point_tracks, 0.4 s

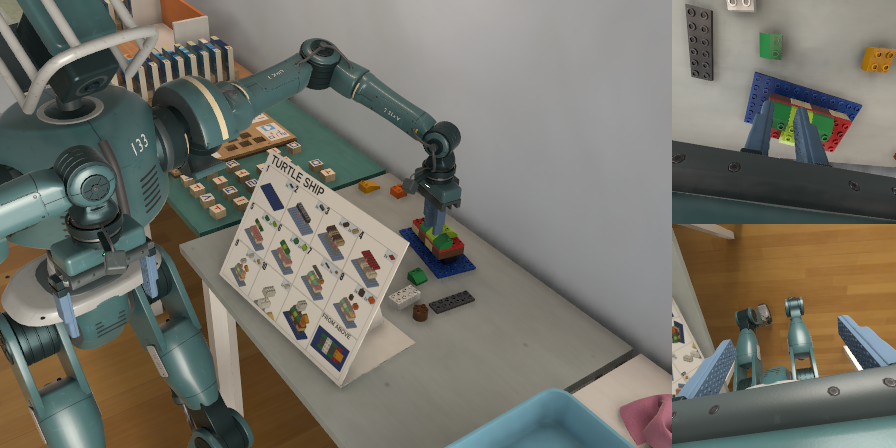R -306 113 1032, -1 82 57, -73 38 -57, 110. L 210 3 1625, -1 82 57, -45 -51 73, 22. Base. Camera 1795, 1 -82 -57
0: (96.6, 234.3, 0.964)
1: (152.3, 285.1, 1.069)
2: (67.3, 327.6, 0.995)
10: (437.0, 176.8, 1.557)
11: (426.9, 219.4, 1.641)
12: (437.7, 229.5, 1.610)
base: (0.000, 0.000, 0.000)

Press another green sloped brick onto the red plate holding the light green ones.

0: (96.6, 234.4, 0.964)
1: (152.4, 285.2, 1.069)
2: (67.4, 327.7, 0.995)
10: (420.4, 207.0, 1.549)
11: (410.3, 248.7, 1.631)
12: (422.8, 258.6, 1.603)
